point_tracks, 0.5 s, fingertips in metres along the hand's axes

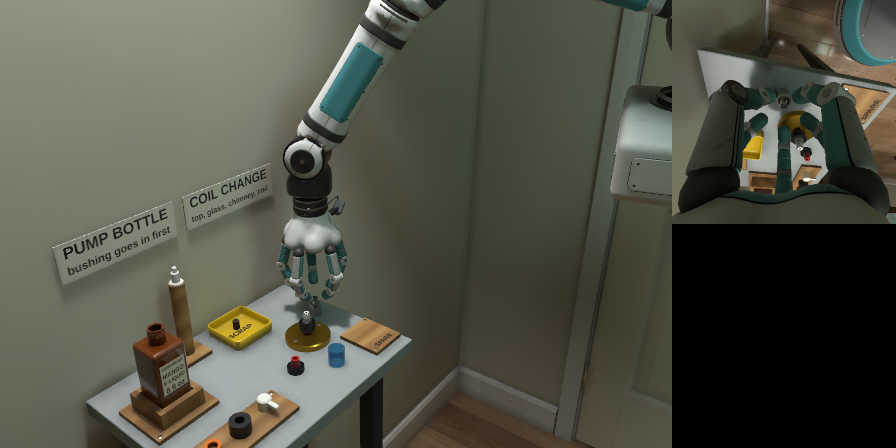R -39 112 1125, 3 91 42, 13 42 -90, 44, tips 0 -30 147, 28 -9 146, 18 24 146, -17 24 147, -28 -9 147. Camera 641, -3 -90 -43
0: (310.6, 225.1, 1.075)
1: (312.2, 276.1, 1.154)
2: (315.5, 293.8, 1.097)
3 thumb: (0.000, -0.030, 0.147)
4 index: (0.028, -0.009, 0.146)
5 middle: (0.018, 0.024, 0.146)
6 ring: (-0.017, 0.024, 0.147)
7 little: (-0.028, -0.009, 0.147)

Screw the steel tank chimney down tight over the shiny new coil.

0: (311.2, 235.0, 1.083)
1: (312.3, 286.0, 1.159)
2: (315.6, 301.6, 1.109)
3 thumb: (0.000, -0.025, 0.147)
4 index: (0.024, -0.008, 0.146)
5 middle: (0.015, 0.021, 0.146)
6 ring: (-0.014, 0.020, 0.147)
7 little: (-0.023, -0.007, 0.147)
